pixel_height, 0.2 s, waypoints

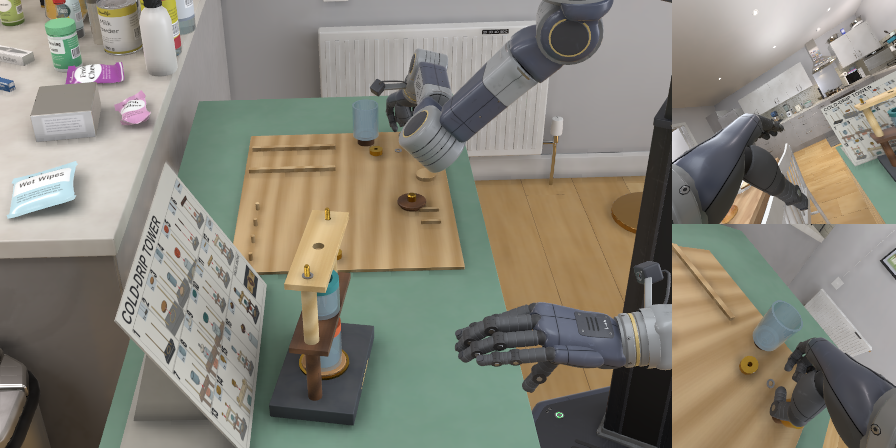R 110 967 1853, 0 100 -1, -34 1 94, 15, tips 18 26 106, 17 68 108, 7 44 74, -10 40 66, -22 39 59. L 166 724 818, -71 69 12, 70 71 9, 96, tips 15 12 123, 21 -106 124, 4 -106 125, -13 -107 122, -28 -104 102. Base. Camera 1013, -2 54 84, 100 3 0

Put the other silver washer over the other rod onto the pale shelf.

R398144021501500500499t500500501i500500500m500500500r500500500l500500500 L498360289 B500500500
